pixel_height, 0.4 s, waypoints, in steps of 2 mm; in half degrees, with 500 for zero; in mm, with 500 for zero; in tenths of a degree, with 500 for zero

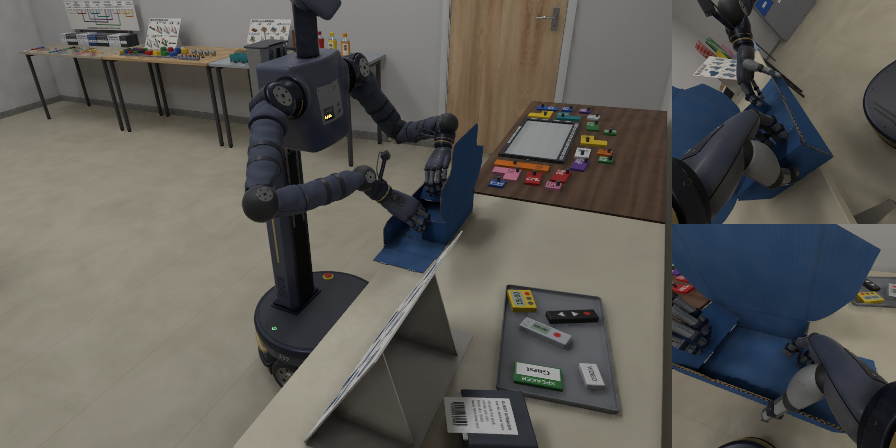R 181 738 1373, 22 82 54, 86 9 -50, 88, tips 16 -8 124, 22 94 126, 12 95 125, -18 99 121, -28 91 108. L 286 736 1547, 9 98 -16, 55 9 83, 48, tips 14 -15 124, 21 -78 125, 4 -78 125, -12 -76 122, -28 -77 110. Base. Camera 1543, -3 48 88, 100 6 0

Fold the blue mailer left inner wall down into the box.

R409219396505501505499t499502500i499500500m492500500r506491501l500500500 L434191398510501491479t502491499i500506500m500504500r500505500l500504500 B500500500
